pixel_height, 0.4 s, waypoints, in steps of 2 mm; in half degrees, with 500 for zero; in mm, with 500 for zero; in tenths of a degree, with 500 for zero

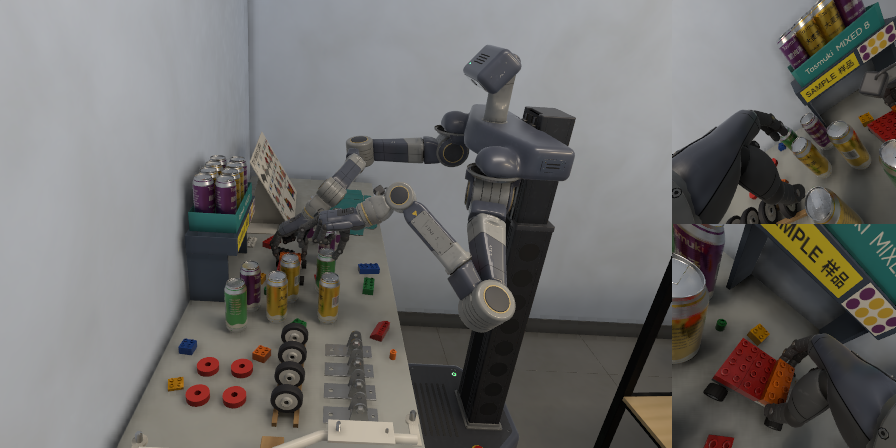R -97 689 1254, 0 100 -1, -100 0 2, 57, tips 15 9 124, 24 81 125, 6 81 125, -10 43 56, -22 42 51. L -8 537 1025, -37 93 1, 93 37 0, 73, tips 15 -3 124, 24 -91 125, 6 -91 125, -10 -40 66, -21 -39 59. Base. Camera 1568, 3 42 91, 100 -6 0

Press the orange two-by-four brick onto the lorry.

R289256436500500500486t501541490i499479496m500481495r500500500l501499500 L318247516500500500501t500501500i500500500m500500500r500500500l500500500 B499500500
